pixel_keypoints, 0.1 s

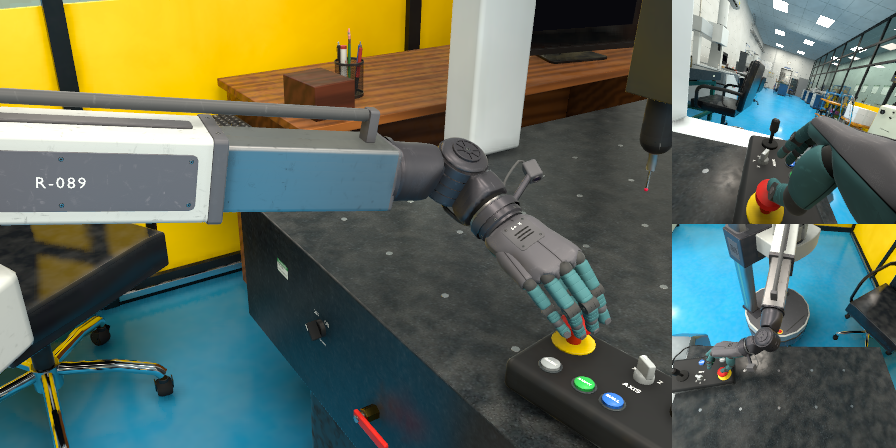R 291 103 780, 52 83 20, 22 10 -97, 31, tips 16 26 121, 21 71 123, 4 72 123, -12 72 120, -28 74 108. Camera 1250, -1 -89 -45

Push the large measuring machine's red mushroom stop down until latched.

R698517507731633509758650504t499498501i500500500m500500500r500500500l500500500
